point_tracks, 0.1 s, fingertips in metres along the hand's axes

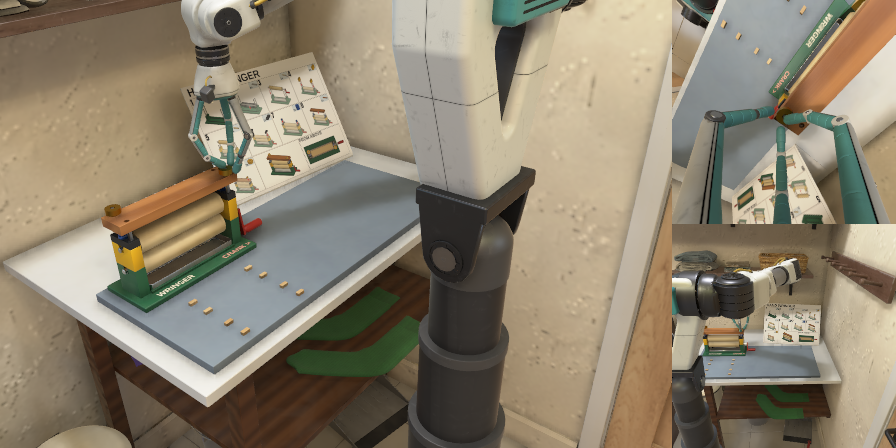R -215 -114 1235, 2 87 50, -86 -24 46, 20, tips 0 -23 199, 3 5 192, -20 6 199. Base. Camera 706, -3 -87 -49
0: (218.0, 105.6, 1.175)
1: (233.1, 166.6, 1.225)
2: (217.0, 162.5, 1.244)
3 thumb: (0.000, -0.023, 0.199)
4 index: (0.003, 0.005, 0.192)
5 middle: (-0.020, 0.006, 0.199)
base: (0.000, 0.000, 0.000)

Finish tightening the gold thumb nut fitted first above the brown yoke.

0: (217.7, 108.2, 1.175)
1: (238.8, 170.7, 1.219)
2: (211.1, 163.7, 1.251)
3 thumb: (0.000, -0.028, 0.200)
4 index: (0.036, 0.018, 0.201)
5 middle: (-0.024, 0.014, 0.199)
